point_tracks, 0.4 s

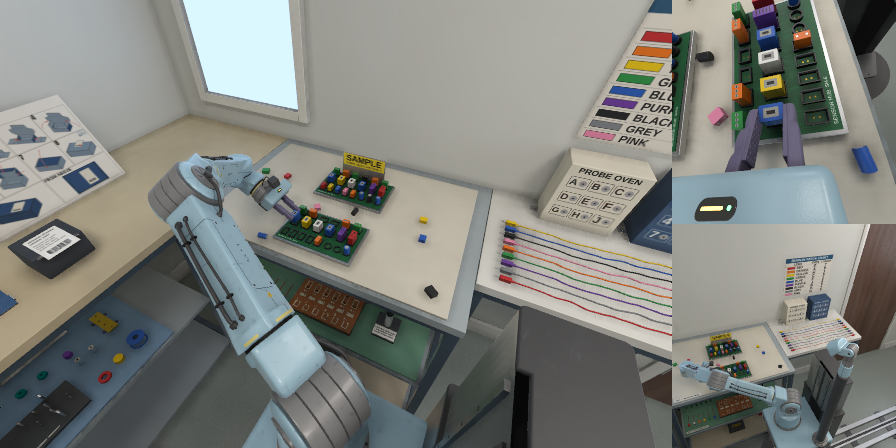R -132 -26 864, 76 65 9, -45 61 -65, 25. Base. Head -63 43. Camera 626, 0 -73 -68
0: (257.1, 186.7, 0.853)
1: (293.6, 209.6, 0.879)
2: (285.2, 218.7, 0.850)
base: (0.000, 0.000, 0.000)
head: (-1.099, 0.751)

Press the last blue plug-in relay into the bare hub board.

0: (257.7, 190.2, 0.861)
1: (291.7, 215.2, 0.879)
2: (287.9, 219.3, 0.866)
